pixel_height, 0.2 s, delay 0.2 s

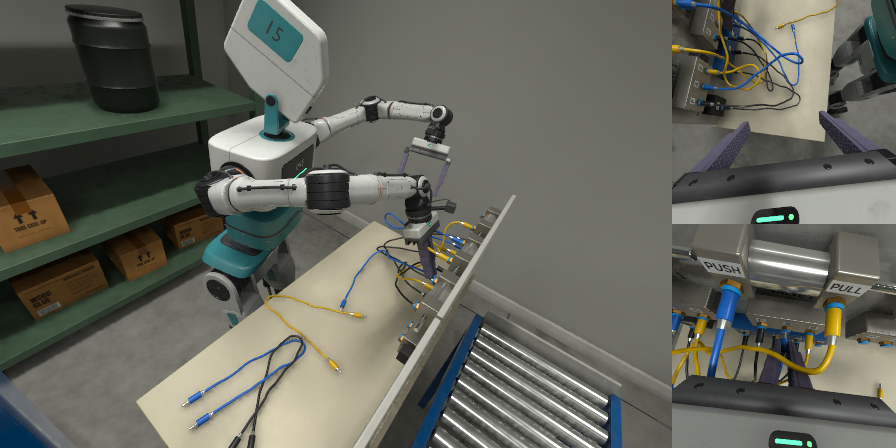R 359 596 629, 38 87 -30, -61 0 -79, 12. L 366 513 975, -16 91 -38, -92 0 39, 128. Base. Camera 764, 8 59 80, 99 -14 0

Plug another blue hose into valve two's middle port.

R432274166500501500488 L415187250500500500500
